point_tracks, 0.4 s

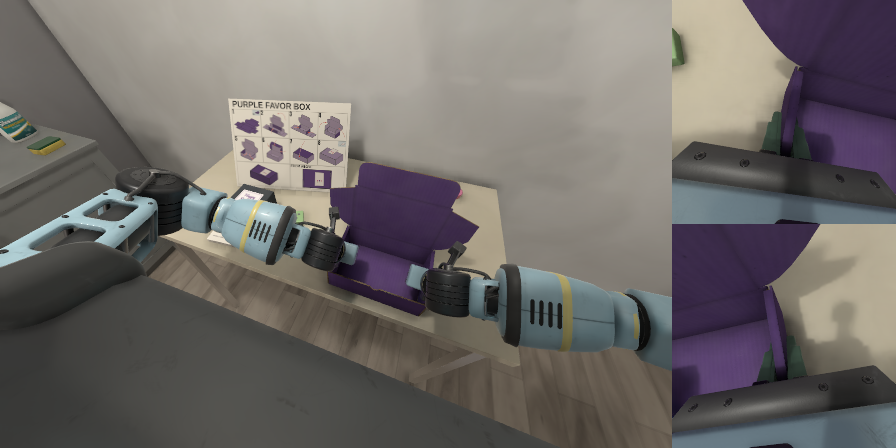R 237 139 593, 21 10 97, 93 27 -23, 9. L 19 70 649, 22 10 97, 93 27 -24, 9. Base. Head 20 50. Camera 573, 0 -65 -76
0: (434.9, 282.6, 0.476)
1: (418.8, 273.8, 0.597)
2: (430.2, 277.4, 0.590)
10: (332.0, 247.7, 0.533)
11: (346.4, 248.8, 0.646)
12: (336.9, 245.8, 0.653)
base: (0.000, 0.000, 0.000)
head: (0.351, 0.871)

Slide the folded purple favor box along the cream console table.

0: (434.3, 289.4, 0.495)
1: (415.9, 277.5, 0.617)
2: (432.6, 282.7, 0.608)
10: (331.3, 249.7, 0.539)
11: (345.3, 249.8, 0.653)
12: (336.8, 247.1, 0.659)
base: (0.000, 0.000, -0.001)
